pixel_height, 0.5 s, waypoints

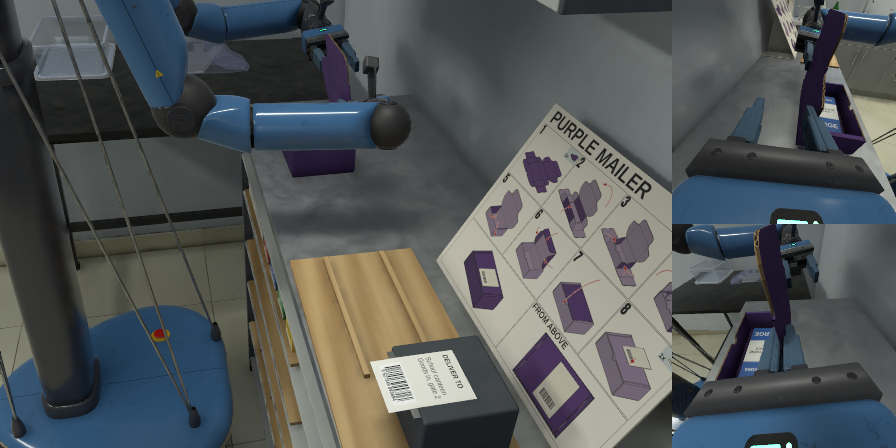R 41 514 1189, -27 27 93, 94 -13 31, 8. L 32 508 1386, 38 24 -89, -93 12 -36, 54. Base. Camera 637, 2 55 84, 100 -4 0

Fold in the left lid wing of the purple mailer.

R346105123500500500492 L328077124502521500501 B500500500
